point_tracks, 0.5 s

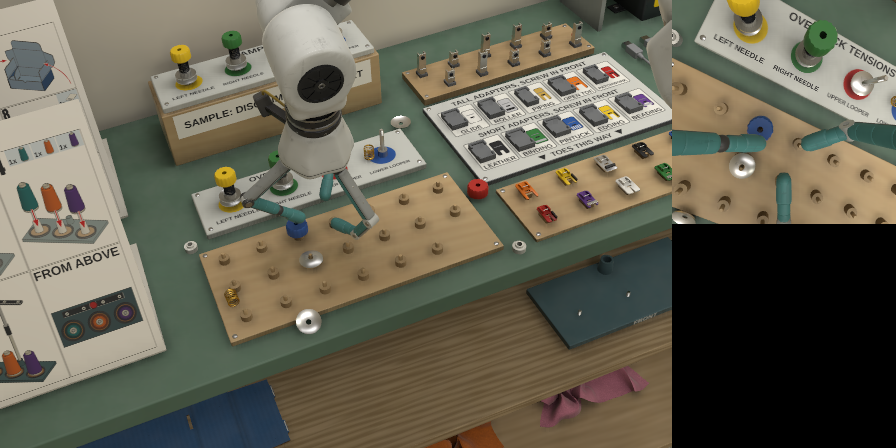R -19 -1 1026, 2 56 83, 95 -27 15, 39, tips 0 -26 168, 22 13 167, -22 13 168. Base. Camera 732, -9 -71 -70
0: (316.4, 165.1, 0.926)
1: (298.6, 228.7, 1.022)
2: (342.1, 216.4, 1.031)
3: (0.000, -0.026, 0.168)
4: (0.022, 0.013, 0.167)
5: (-0.022, 0.013, 0.168)
base: (0.000, 0.000, 0.000)

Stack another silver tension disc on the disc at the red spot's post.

0: (308.4, 268.7, 0.844)
1: (289.0, 317.7, 0.946)
2: (324.7, 285.0, 0.963)
3: (0.000, -0.025, 0.168)
4: (0.022, 0.013, 0.168)
5: (-0.022, 0.012, 0.168)
